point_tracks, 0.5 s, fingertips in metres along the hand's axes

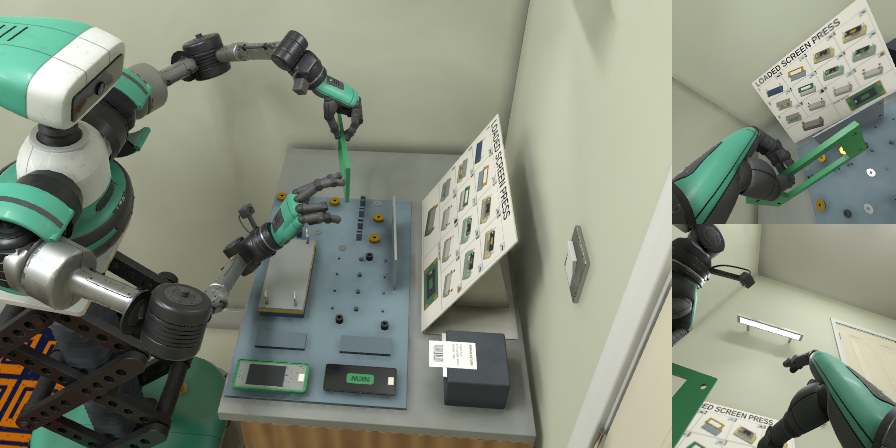R 0 -46 1332, 97 -17 17, 3 -63 -77, 96, tips 15 -12 123, 24 106 124, 6 106 126, -10 40 66, -21 39 60. L 15 -199 1499, 2 75 66, -100 6 -4, 3, tips 15 -37 125, 24 -56 125, 6 -55 126, -10 -43 56, -22 -42 51. Base. Camera 1080, -2 -75 -66
0: (274.5, 209.9, 1.311)
1: (334.4, 218.5, 1.377)
2: (336.0, 179.2, 1.288)
3 thumb: (0.015, -0.012, 0.123)
4 index: (0.024, 0.106, 0.124)
5 middle: (0.006, 0.106, 0.126)
6 ring: (-0.010, 0.040, 0.066)
7 little: (-0.021, 0.039, 0.060)
10: (341.1, 83.8, 1.420)
11: (336.5, 132.6, 1.498)
12: (347.1, 132.1, 1.499)
13 thumb: (0.015, -0.037, 0.125)
14 index: (0.024, -0.056, 0.125)
15 middle: (0.006, -0.055, 0.126)
16 ring: (-0.010, -0.043, 0.056)
17 little: (-0.022, -0.042, 0.051)
base: (0.000, 0.000, 0.000)

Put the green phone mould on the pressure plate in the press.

0: (274.4, 209.8, 1.311)
1: (334.3, 218.5, 1.377)
2: (335.9, 179.2, 1.287)
10: (347.6, 95.6, 1.348)
11: (344.2, 146.7, 1.426)
12: (353.7, 145.7, 1.427)
13 thumb: (0.016, -0.055, 0.119)
14 index: (0.022, -0.047, 0.122)
15 middle: (0.005, -0.047, 0.122)
17 little: (-0.021, -0.041, 0.052)
